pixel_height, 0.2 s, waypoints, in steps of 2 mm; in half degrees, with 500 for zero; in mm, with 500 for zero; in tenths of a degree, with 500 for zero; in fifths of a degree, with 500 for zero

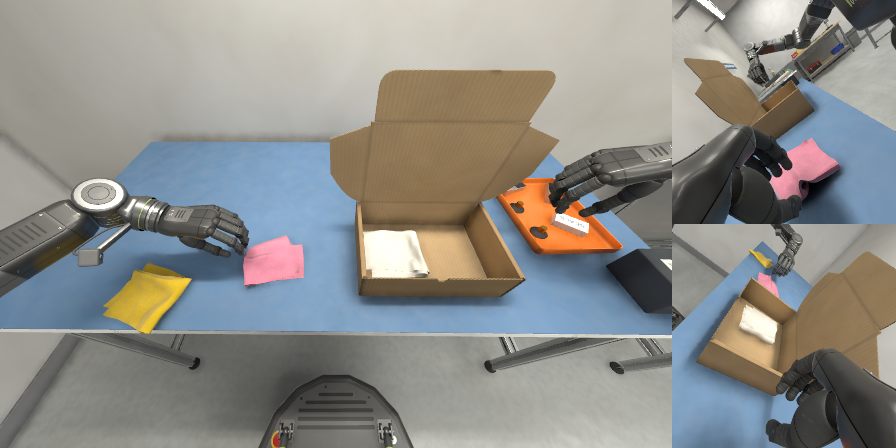R 444 303 288, -9 99 8, -97 -10 22, 30, tips 15 24 125, 21 69 125, 4 69 125, -12 70 122, -28 72 109. L -224 409 264, 45 89 0, -89 45 1, 29, tips 14 -25 124, 21 -69 125, 4 -69 125, -13 -69 121, -28 -71 109. Base. Head 0 41. Camera 1265, 0 77 64, 100 0 0

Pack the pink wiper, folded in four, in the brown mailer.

R574208481500500500501t500500500i500499500m500500500r500500500l500500500 L232243436500500519501t500501500i500499500m500499500r500500500l500499500 B500500500
